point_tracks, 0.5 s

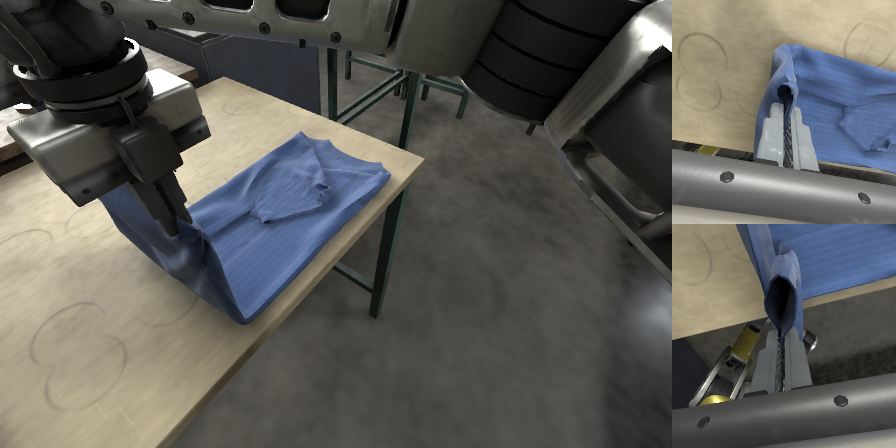R -160 -6 312, 0 66 75, 62 -59 52, 4. L -314 -97 393, 0 66 75, 62 -59 52, 4. Base. Head 0 49. Camera 1256, 0 -66 -75
0: (105.5, 101.3, 0.221)
1: (161.2, 224.4, 0.305)
2: (182.8, 210.2, 0.318)
10: (5.4, 38.1, 0.302)
11: (90.8, 140.0, 0.399)
12: (70.8, 149.0, 0.387)
base: (0.000, 0.000, 0.000)
head: (0.000, 0.850)

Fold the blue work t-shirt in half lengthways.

0: (128.8, 15.9, 0.211)
1: (181.0, 166.8, 0.296)
2: (198.9, 156.4, 0.306)
10: (14.4, -25.3, 0.290)
11: (98.6, 96.1, 0.386)
12: (81.7, 102.7, 0.376)
